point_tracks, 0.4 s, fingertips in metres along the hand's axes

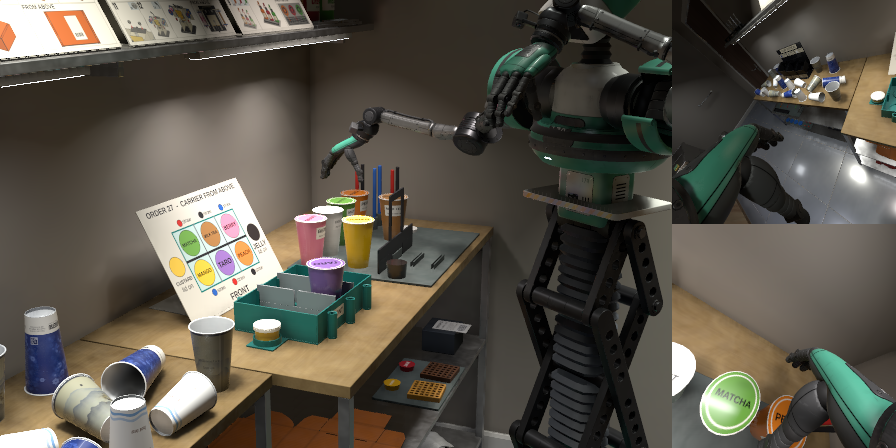R 18 -143 2639, 0 97 25, -88 -12 47, 96, tips 15 -17 120, 21 111 122, 4 111 123, -13 112 119, -28 109 99. L 324 -194 1563, 1 96 26, 84 -15 52, 96, tips 15 12 123, 21 -106 124, 4 -106 125, -13 -107 122, -28 -104 102. Base. Camera 754, -1 -97 -26
0: (340.9, 137.7, 2.609)
1: (357.7, 178.3, 2.611)
2: (324.5, 174.9, 2.666)
3 thumb: (0.015, -0.017, 0.120)
4 index: (0.021, 0.111, 0.122)
5 middle: (0.004, 0.111, 0.123)
6 ring: (-0.013, 0.112, 0.119)
7 little: (-0.028, 0.109, 0.099)
10: (516.2, 49.2, 1.532)
11: (536.0, 113.8, 1.593)
12: (489.0, 119.0, 1.534)
13 thumb: (0.015, 0.012, 0.123)
14 index: (0.021, -0.106, 0.124)
15 middle: (0.004, -0.106, 0.125)
16 ring: (-0.013, -0.107, 0.122)
17 little: (-0.028, -0.104, 0.102)
base: (0.000, 0.000, 0.000)

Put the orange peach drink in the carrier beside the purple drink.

0: (351.4, 143.3, 2.654)
1: (367.5, 183.3, 2.657)
2: (334.8, 179.4, 2.712)
3 thumb: (0.015, -0.017, 0.121)
4 index: (0.021, 0.111, 0.121)
10: (516.0, 49.3, 1.532)
11: (535.9, 113.9, 1.593)
12: (488.9, 119.1, 1.533)
base: (0.000, 0.000, 0.001)
